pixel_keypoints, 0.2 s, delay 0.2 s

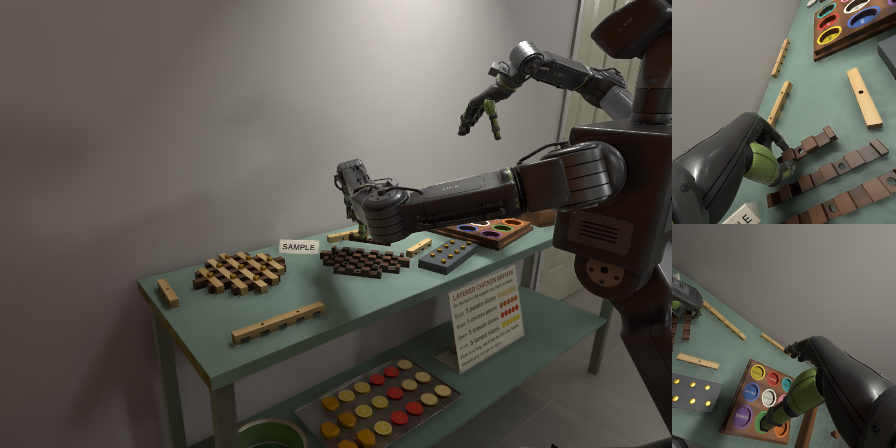R 399 -253 1236, 0 95 32, -60 -26 76, 96, tips 15 -12 123, 21 106 124, 4 106 125, -13 107 122, -28 104 102. L 78 27 1264, -1 95 32, -24 31 -92, 6, tips 15 -32 124, 15 -61 125, 7 -45 63, -10 -43 56, -22 -42 51. Base. Camera 484, 0 -95 -32

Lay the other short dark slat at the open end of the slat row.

R646297500t500500500 L527464507526526509527522503t501494498i501506498m500500501r500500500l501501501 B500500500
